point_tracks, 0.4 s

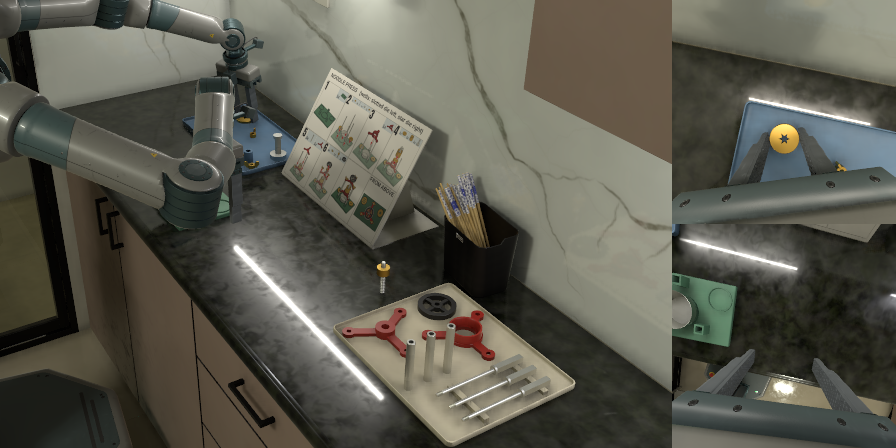R -247 -40 1987, -1 85 52, 60 43 -68, 105. L -261 -316 2663, 9 77 63, 79 33 -51, 53. Base. Camera 1140, 1 -85 -52
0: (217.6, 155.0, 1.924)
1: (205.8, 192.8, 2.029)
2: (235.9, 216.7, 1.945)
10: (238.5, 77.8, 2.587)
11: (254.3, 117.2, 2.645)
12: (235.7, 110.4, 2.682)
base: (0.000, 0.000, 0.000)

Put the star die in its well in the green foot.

0: (217.7, 155.0, 1.924)
1: (205.8, 192.8, 2.029)
2: (235.9, 216.7, 1.945)
10: (236.4, 68.9, 2.547)
11: (251.3, 108.6, 2.607)
12: (234.9, 102.8, 2.639)
